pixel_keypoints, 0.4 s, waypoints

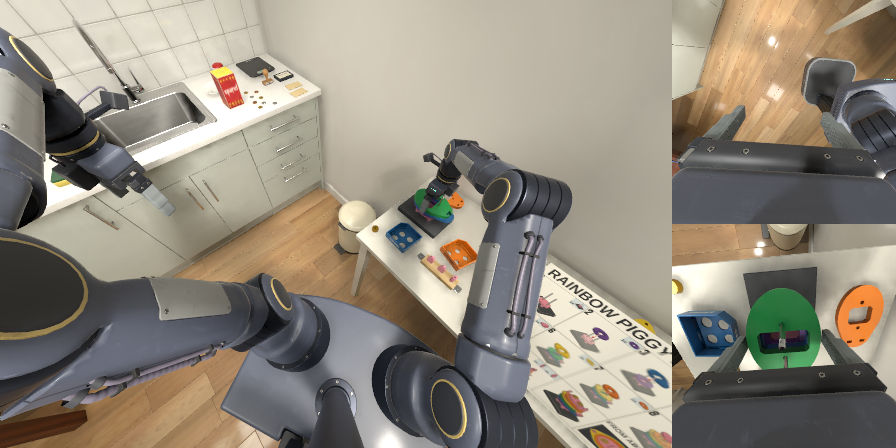R 354 -83 822, 0 53 85, 76 -55 34, 107. L -371 -47 429, 0 53 85, 93 31 -20, 110. Base. Camera 749, 0 -53 -85

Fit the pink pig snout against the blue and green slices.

R618419427592463452613452421 L247385501333477501282447501 B500501500
